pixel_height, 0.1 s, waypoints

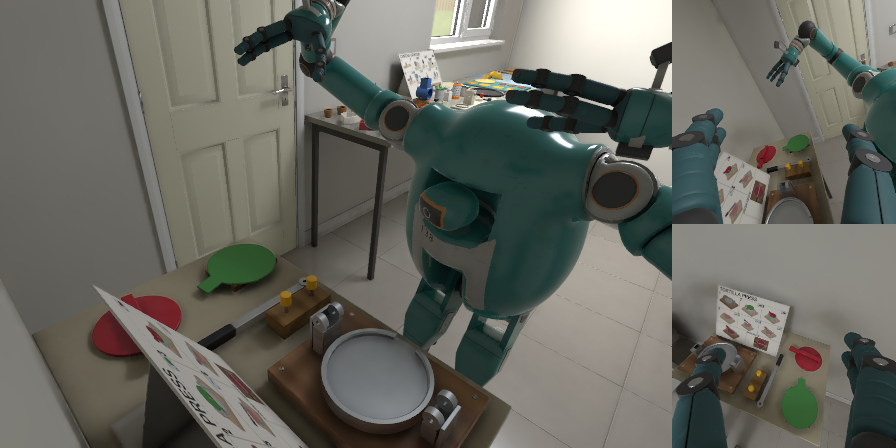R -93 107 716, -39 49 -78, -92 -14 36, 126, tips 0 -75 146, 12 74 147, -12 74 147. L 252 113 493, -79 6 61, 57 45 69, 126, tips 0 75 145, 12 -74 147, -12 -74 147. Base. Camera 579, 2 51 86, 100 -4 0

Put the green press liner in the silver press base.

R277065467501500499500 L528109462501499498500
